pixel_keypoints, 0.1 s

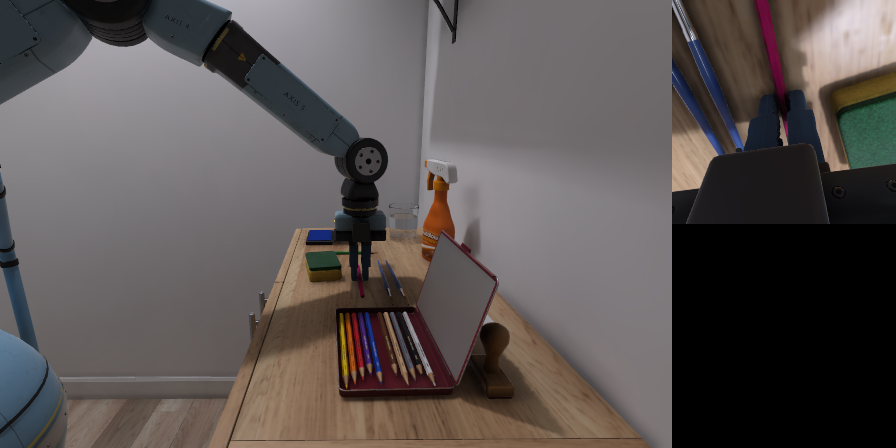R 47 97 722, 1 97 25, -100 1 0, 11. Camera 292, -1 -97 -25

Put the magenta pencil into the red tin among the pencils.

R523484500527571500518571500
